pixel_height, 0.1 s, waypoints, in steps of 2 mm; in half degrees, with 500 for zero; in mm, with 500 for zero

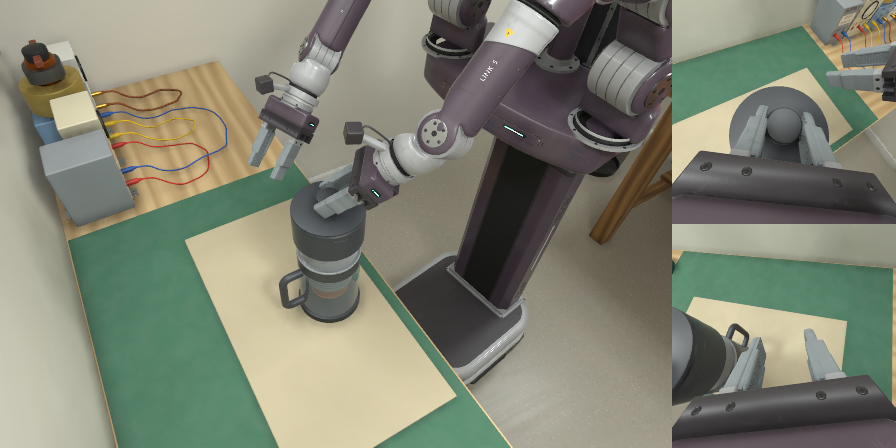R -128 594 669, -45 71 -54, -77 -1 64, 50. L -13 559 552, -74 67 11, 15 0 99, 40. Camera 1678, 0 75 66, 100 0 0

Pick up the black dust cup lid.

R265166542 L327212542500499500460
